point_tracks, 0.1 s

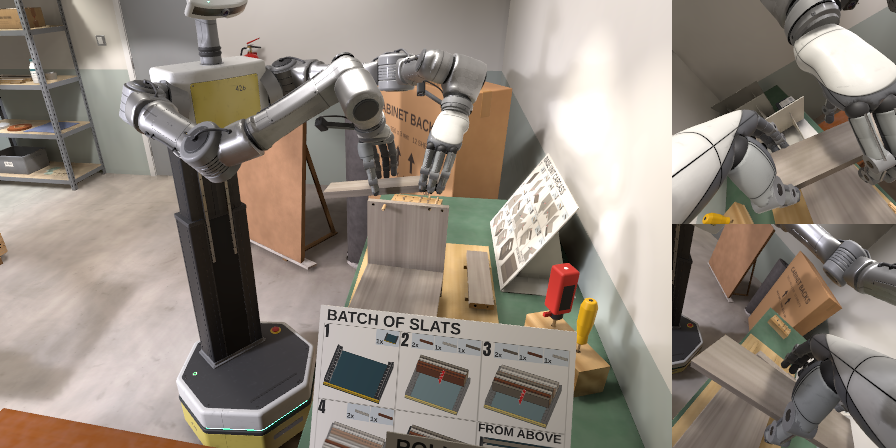R 92 -96 1058, 17 90 40, 28 -44 86, 83, tips 10 1 134, 25 101 136, 6 100 135, -11 102 131. L 200 -95 1023, -14 86 49, 29 -43 85, 53, tips 13 -16 134, 25 -85 135, 7 -86 135, -11 -86 131. Base. Camera 1509, -3 -89 -45
0: (369.2, 126.6, 1.010)
1: (371.6, 188.3, 1.014)
2: (381.1, 171.7, 1.102)
3: (0.010, 0.001, 0.134)
4: (0.025, 0.101, 0.136)
5: (0.006, 0.100, 0.135)
6: (-0.011, 0.102, 0.131)
10: (441.8, 125.1, 0.964)
11: (430.0, 173.1, 1.054)
12: (425.9, 185.2, 0.991)
13: (0.013, -0.016, 0.134)
14: (0.025, -0.085, 0.135)
15: (0.007, -0.086, 0.135)
16: (-0.011, -0.086, 0.131)
base: (0.000, 0.000, 0.000)

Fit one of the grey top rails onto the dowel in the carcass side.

0: (369.8, 130.5, 1.013)
1: (372.4, 192.0, 1.018)
2: (381.7, 175.1, 1.106)
3: (0.011, 0.001, 0.133)
4: (0.025, 0.100, 0.135)
5: (0.006, 0.101, 0.135)
6: (-0.011, 0.101, 0.131)
10: (442.1, 124.8, 0.964)
11: (429.6, 173.9, 1.048)
12: (426.3, 183.6, 0.998)
13: (0.015, -0.071, 0.111)
14: (0.022, -0.052, 0.126)
15: (0.006, -0.068, 0.130)
16: (-0.011, -0.077, 0.130)
